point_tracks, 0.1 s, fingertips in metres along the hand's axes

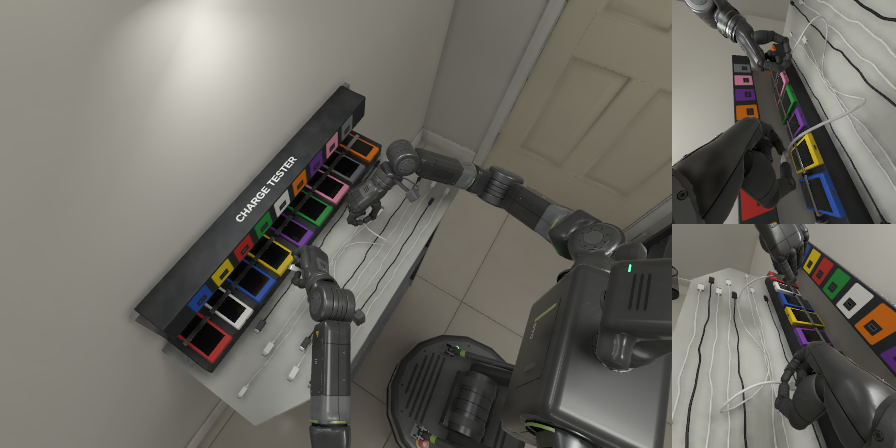R 73 -2 1102, 1 62 78, -94 27 -21, 0, tips 18 39 106, 19 53 108, 6 45 63, -10 42 56, -22 42 51. L -96 108 962, -67 16 72, -31 83 -47, 4, tips 18 -33 106, 19 -60 108, 6 -45 63, -10 -43 56, -22 -42 51. Base. Camera 1049, -1 -48 -88
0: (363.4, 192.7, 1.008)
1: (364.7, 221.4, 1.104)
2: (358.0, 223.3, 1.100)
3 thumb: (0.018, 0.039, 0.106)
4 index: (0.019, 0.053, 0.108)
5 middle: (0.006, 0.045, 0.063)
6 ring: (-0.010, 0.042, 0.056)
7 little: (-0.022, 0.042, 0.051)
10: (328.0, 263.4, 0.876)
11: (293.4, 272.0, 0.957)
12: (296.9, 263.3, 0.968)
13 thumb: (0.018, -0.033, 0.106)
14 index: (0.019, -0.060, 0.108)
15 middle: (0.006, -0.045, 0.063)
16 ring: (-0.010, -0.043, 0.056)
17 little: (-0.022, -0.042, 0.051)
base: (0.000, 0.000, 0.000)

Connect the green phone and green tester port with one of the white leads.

0: (355.3, 197.5, 1.006)
1: (357.5, 226.1, 1.101)
2: (351.2, 228.9, 1.095)
3 thumb: (0.017, 0.042, 0.105)
4 index: (0.019, 0.049, 0.106)
6 ring: (-0.011, 0.042, 0.056)
10: (320.6, 253.3, 0.867)
11: (288.8, 256.3, 0.956)
12: (293.2, 249.6, 0.965)
13 thumb: (0.019, -0.042, 0.101)
14 index: (0.020, -0.050, 0.103)
17 little: (-0.021, -0.041, 0.051)
